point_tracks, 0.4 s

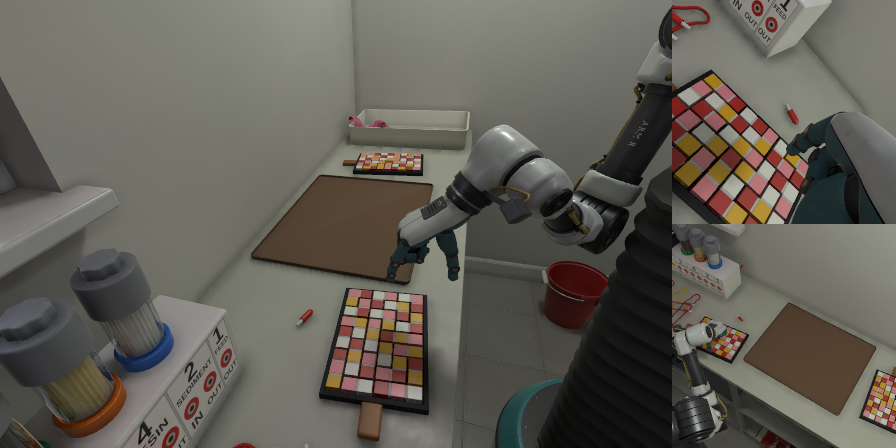R 142 85 593, 6 85 53, -100 5 4, 61, tips 15 -5 125, 15 98 125, 7 44 74, -10 40 66, -22 39 59. Base. Camera 526, -7 -84 -53
0: (425.6, 212.0, 0.529)
1: (445.0, 273.2, 0.591)
2: (395.8, 275.1, 0.594)
3: (0.015, -0.005, 0.125)
4: (0.015, 0.098, 0.125)
5: (0.007, 0.044, 0.074)
6: (-0.010, 0.040, 0.066)
7: (-0.022, 0.039, 0.059)
base: (0.000, 0.000, 0.000)

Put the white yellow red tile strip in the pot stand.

0: (449.6, 194.3, 0.540)
1: (466.3, 254.8, 0.605)
2: (418.6, 258.8, 0.605)
3: (0.015, -0.005, 0.124)
7: (-0.021, 0.039, 0.059)
